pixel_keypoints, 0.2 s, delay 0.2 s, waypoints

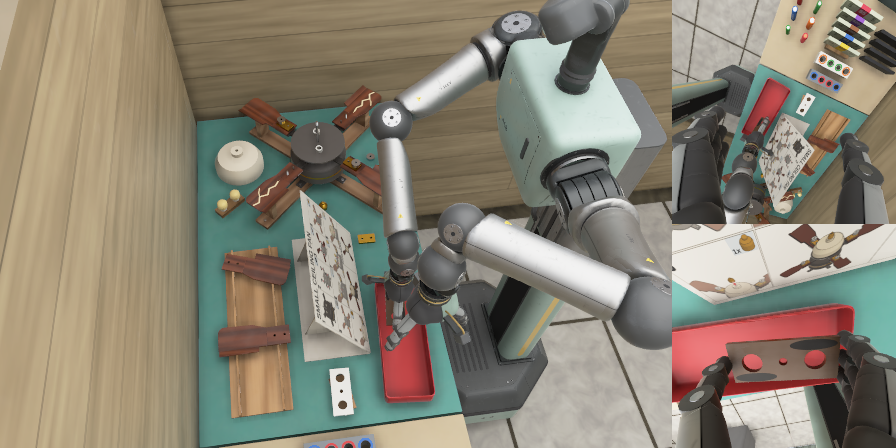R 161 213 1625, -1 54 84, 2 -84 54, 119, tips 0 -70 146, 23 67 147, 0 67 147, -23 67 147. L 170 198 1150, 1 56 83, -89 39 -25, 126, tips 0 76 145, 23 -74 147, 0 -74 147, -23 -74 147. Base. Camera 1565, 0 -56 -83

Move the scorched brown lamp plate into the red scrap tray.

R564591498562653501557590496t500519504i500491502m500488503r500491502 L595609500554676501618628500 B500500500
